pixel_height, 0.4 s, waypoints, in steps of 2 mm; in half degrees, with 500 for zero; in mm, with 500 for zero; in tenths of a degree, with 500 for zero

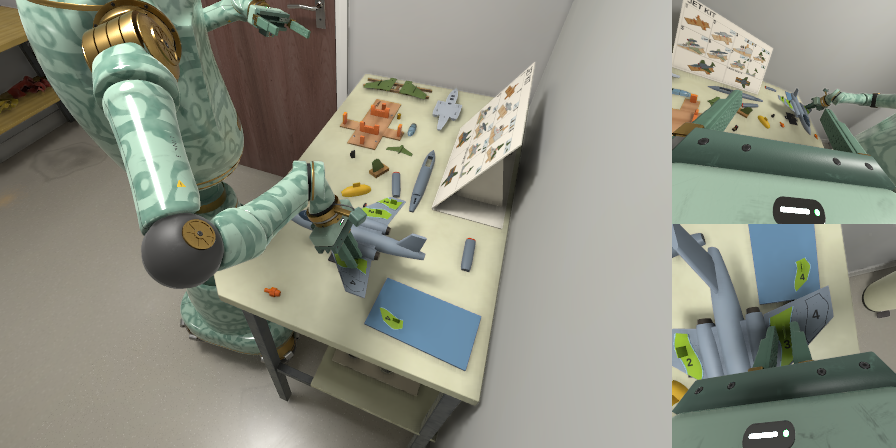R 25 646 470, 41 89 -18, -39 -1 -92, 18. L -132 412 1073, 70 12 -70, -63 -35 -69, 110. Base. Camera 1540, -1 75 66, 100 2 0

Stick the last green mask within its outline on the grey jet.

R353255453501500498500 L290031564 B500500500
